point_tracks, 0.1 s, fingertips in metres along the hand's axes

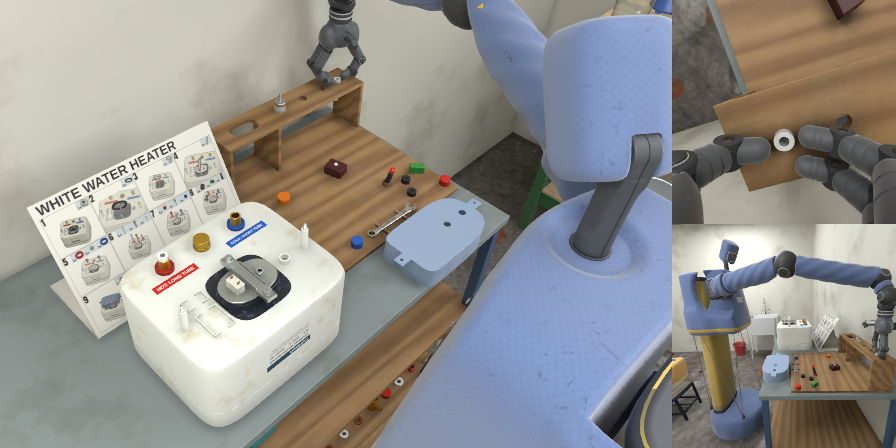R 0 -399 1765, -6 71 70, -90 26 -35, 24, tips 0 -24 159, 15 22 160, -15 22 160. Base. Camera 1113, 7 -71 -70
0: (337.9, 38.4, 1.682)
1: (342.1, 76.8, 1.773)
2: (327.7, 79.6, 1.758)
3 thumb: (0.000, -0.024, 0.159)
4 index: (0.015, 0.022, 0.160)
5 middle: (-0.015, 0.022, 0.160)
base: (0.000, 0.000, 0.000)

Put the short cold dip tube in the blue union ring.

0: (338.0, 38.2, 1.681)
1: (341.8, 76.7, 1.773)
2: (328.0, 79.4, 1.758)
3 thumb: (0.000, -0.022, 0.159)
4 index: (0.015, 0.020, 0.160)
5 middle: (-0.015, 0.020, 0.160)
